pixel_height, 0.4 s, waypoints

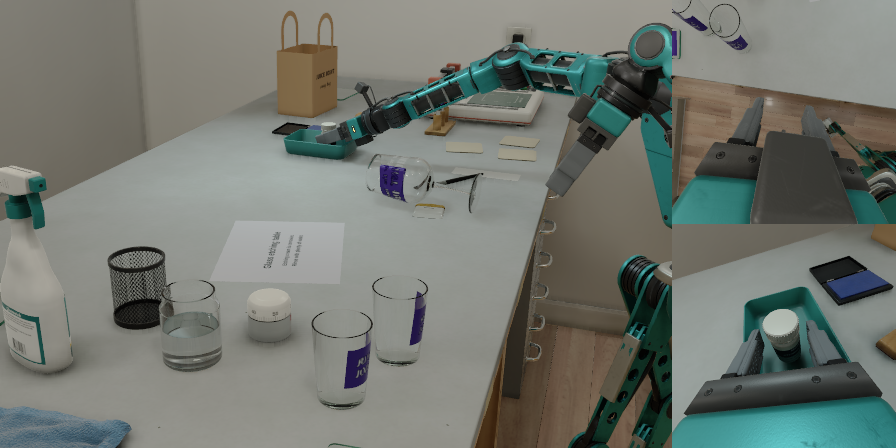R -15 514 1931, -79 41 45, 50 0 87, 60. L 315 336 1039, -50 86 5, 34 14 93, 56. Camera 557, 0 36 93, 100 -1 0

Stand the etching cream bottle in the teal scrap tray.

R342123083496500493500 L560179221
